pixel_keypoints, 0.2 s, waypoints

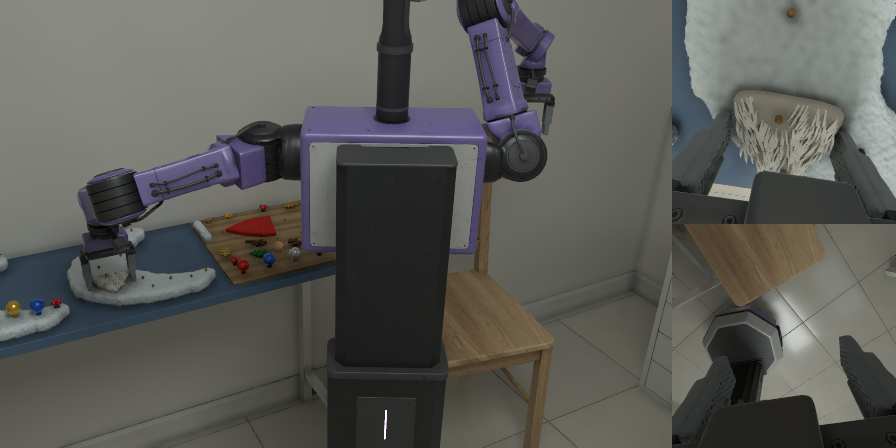R 461 -234 1781, -1 89 45, 100 2 -2, 94. L -528 131 1704, -1 90 44, 89 -19 41, 89. Base. Camera 927, 1 -89 -45

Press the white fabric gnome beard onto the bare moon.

R691285500 L269512499299572499252587499 B500500500
